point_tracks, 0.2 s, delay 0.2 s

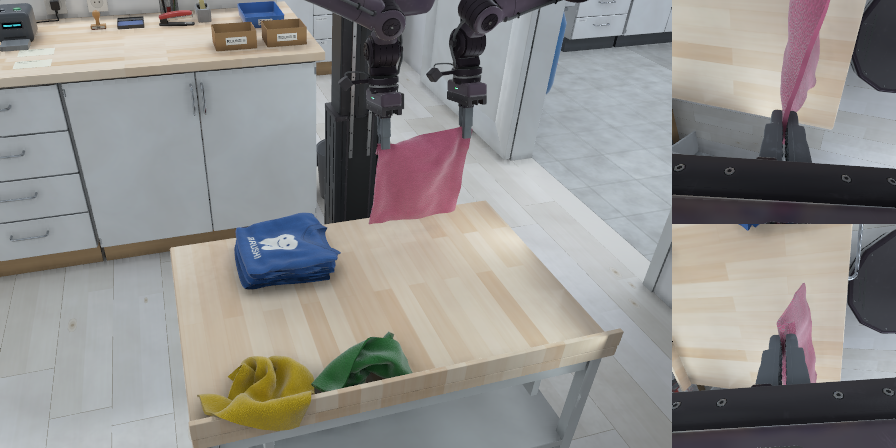R 112 -186 1436, 5 93 35, -27 -33 91, 4. L 309 -218 1482, 5 93 35, -27 -33 90, 3. Base. Camera 1713, 2 -82 -56
0: (382.2, 90.0, 1.394)
1: (385.1, 143.6, 1.425)
2: (381.6, 141.4, 1.447)
10: (465.6, 80.6, 1.439)
11: (462.3, 130.8, 1.492)
12: (466.7, 132.6, 1.471)
base: (0.000, 0.000, 0.000)

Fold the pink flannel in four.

0: (383.1, 105.3, 1.396)
1: (385.4, 158.0, 1.433)
2: (382.5, 155.7, 1.451)
10: (469.3, 92.3, 1.434)
11: (465.3, 141.9, 1.489)
12: (469.2, 143.9, 1.471)
